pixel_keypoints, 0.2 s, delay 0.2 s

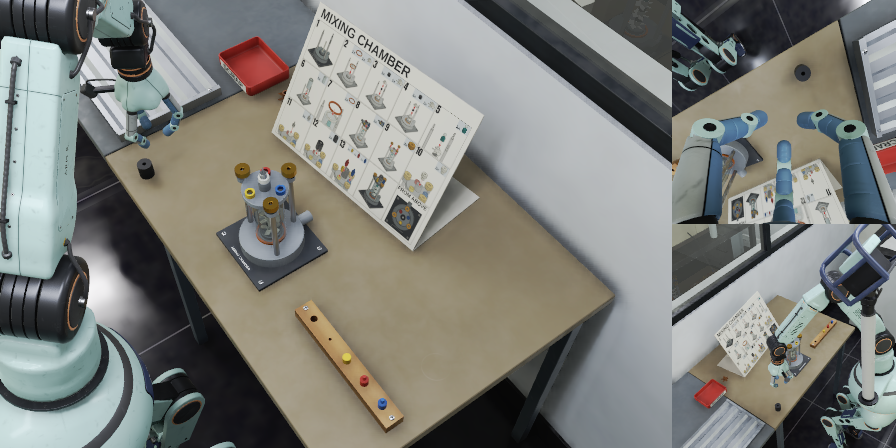R -344 -174 1469, 1 60 80, 38 -74 55, 37, tips 0 -29 145, 22 13 145, -22 13 145. Base. Camera 1235, -1 -59 -81

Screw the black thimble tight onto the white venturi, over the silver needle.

R293307539304392536310356539t500501501i504502501m496502501 B500500500
